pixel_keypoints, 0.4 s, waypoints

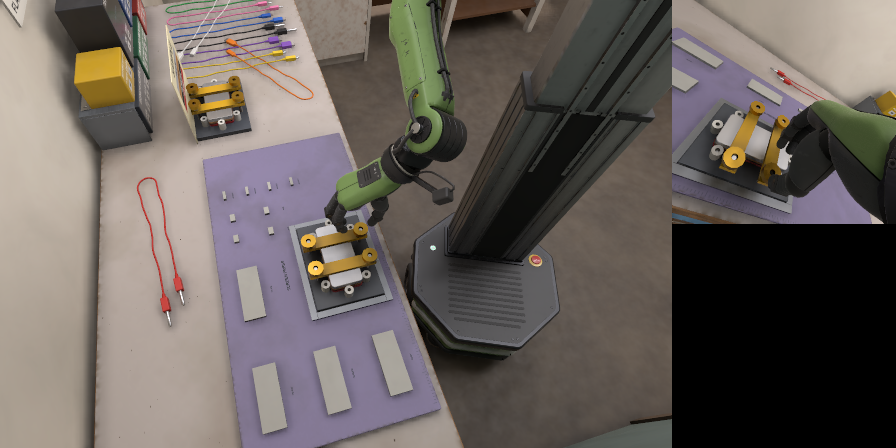R 39 -3 734, -1 51 86, -99 10 -8, 37, tips 15 21 124, 23 73 126, 7 73 125, -10 41 66. Base. Camera 728, 1 -51 -86

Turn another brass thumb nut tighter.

R527438505534486512512507497t500500500i500500500m500500500r500500500 B500500500
